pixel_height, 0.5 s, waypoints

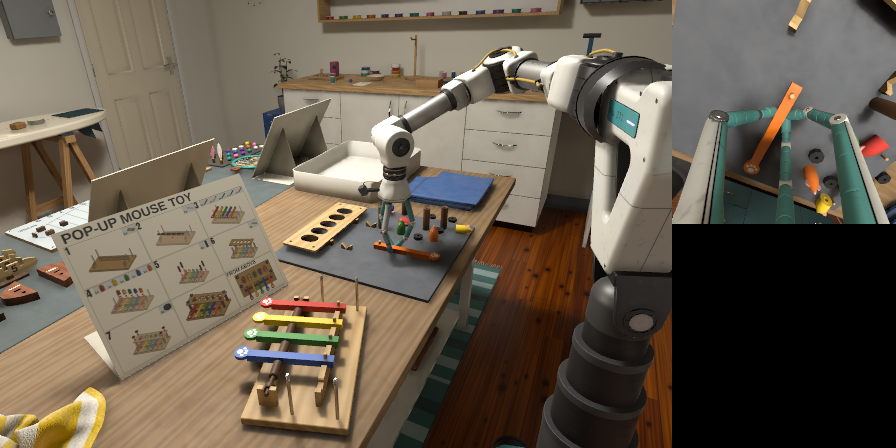R 134 591 1065, 0 100 0, 50 0 86, 9, tips 0 -18 199, 7 5 197, -2 5 198. Base. Camera 612, -2 44 90, 100 4 0

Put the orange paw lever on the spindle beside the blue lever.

R393238046500500500491t500513496i492493497m509486495 B500501500
